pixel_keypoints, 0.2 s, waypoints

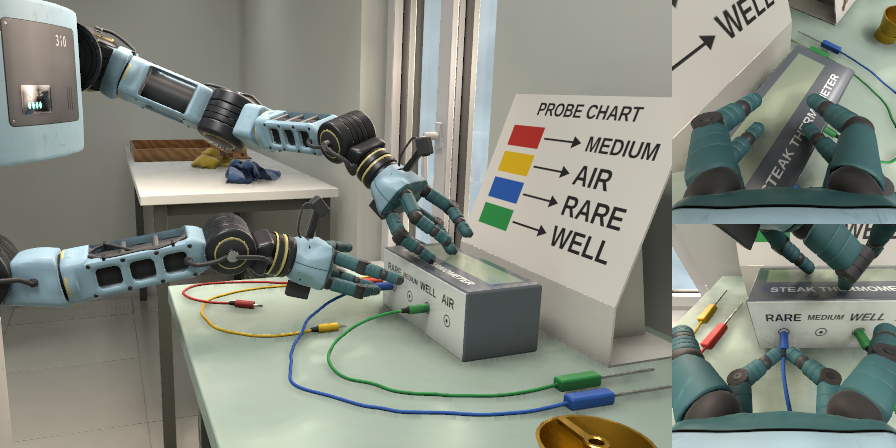R 55 75 951, 90 22 38, 34 20 -92, 112, tips 19 -92 115, 19 92 115, -19 9 129, -19 -9 129. L 153 25 911, 62 71 -34, -60 16 -78, 46, tips 19 31 131, 19 -31 131, -19 -31 131, -19 29 131. Base. Camera 326, 1 -98 -20

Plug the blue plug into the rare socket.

R469550505527557504563594505i500500500m500487494r500513494 L553445503596542503619527506t500500500i500500500m500492500r500505500 B500500500
